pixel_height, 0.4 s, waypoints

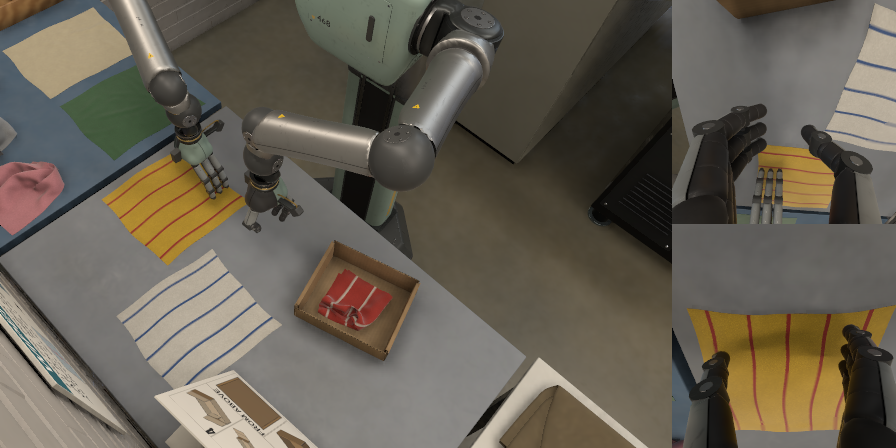R -256 1163 816, 0 100 0, 77 0 -63, 126, tips 0 -75 146, 23 73 147, 0 74 146, -23 74 147. L -69 1076 636, 0 100 0, -64 0 -77, 40, tips 0 29 145, 23 -28 147, 0 -28 147, -23 -28 147. Base. Camera 1202, 7 86 50, 100 -8 0

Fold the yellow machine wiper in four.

R193168054500492500500t500499500i500501500m500500501 L265218126500500500499t500500500i500500500m500501500r500501500 B500500500
